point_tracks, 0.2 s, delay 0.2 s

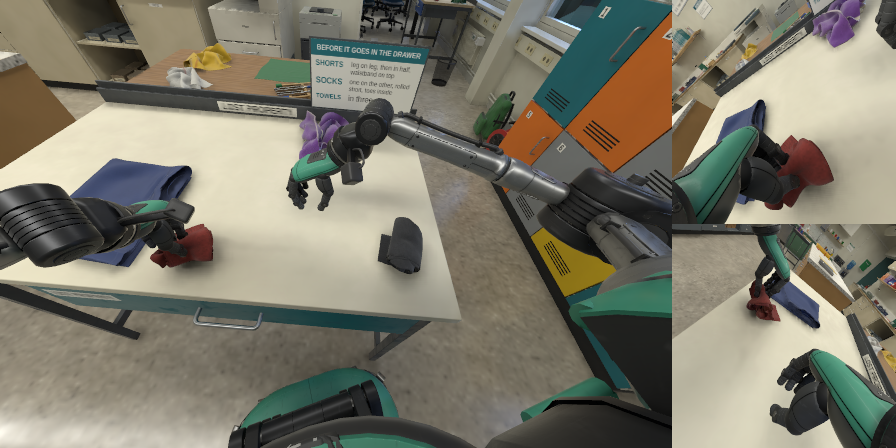R -55 -44 495, -5 62 78, -98 -18 8, 28, tips 15 25 124, 21 68 126, 4 68 126, -13 69 122, -27 70 109. L -304 38 435, -6 62 79, 28 77 -58, 8, tips 20 -30 125, 22 -56 127, 1 -51 127, -12 -45 121, -27 -48 110. Base. Head -17 41. Camera 1226, 6 -61 -79
0: (307.7, 157.0, 0.401)
1: (320.7, 205.0, 0.493)
2: (299.6, 201.3, 0.497)
3: (0.015, 0.025, 0.124)
4: (0.021, 0.068, 0.126)
5: (0.004, 0.068, 0.126)
6: (-0.013, 0.069, 0.122)
7: (-0.027, 0.070, 0.109)
10: (140.1, 199.7, 0.341)
11: (177.8, 248.8, 0.427)
12: (179.7, 236.9, 0.444)
13: (0.020, -0.030, 0.125)
14: (0.022, -0.056, 0.127)
15: (0.001, -0.051, 0.127)
16: (-0.012, -0.045, 0.121)
17: (-0.027, -0.048, 0.110)
base: (0.000, 0.000, 0.000)
head: (-0.300, 0.720)

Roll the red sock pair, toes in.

0: (307.7, 157.0, 0.401)
1: (320.6, 205.0, 0.494)
2: (299.7, 201.3, 0.497)
3: (0.015, 0.026, 0.125)
6: (-0.012, 0.068, 0.122)
10: (140.6, 182.6, 0.356)
11: (175.6, 239.3, 0.429)
12: (177.4, 232.4, 0.443)
13: (0.020, -0.074, 0.104)
14: (0.018, -0.027, 0.114)
15: (0.006, -0.037, 0.120)
16: (-0.012, -0.043, 0.119)
17: (-0.027, -0.049, 0.110)
